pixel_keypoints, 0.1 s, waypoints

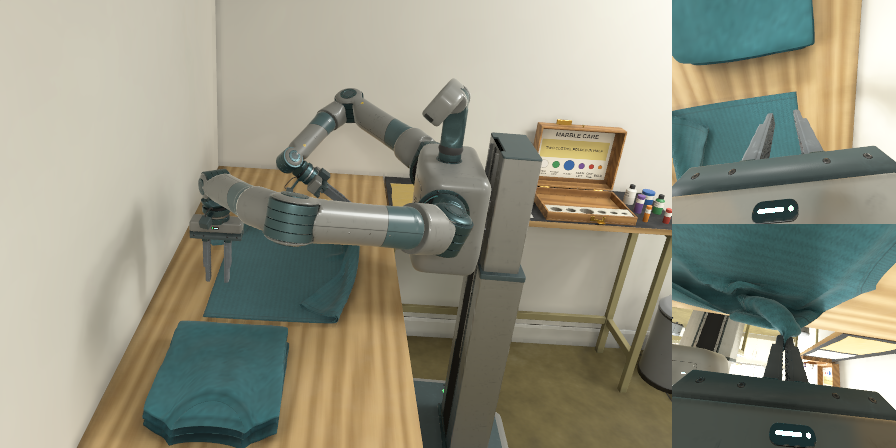R 48 -58 2133, 77 58 27, 0 -43 90, 5. L -309 136 1661, -7 90 43, -100 -6 -3, 36. Base. Camera 977, 6 -90 -44

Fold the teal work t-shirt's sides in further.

R477443500505476502505473498 L381515500371575500392577500 B500500500
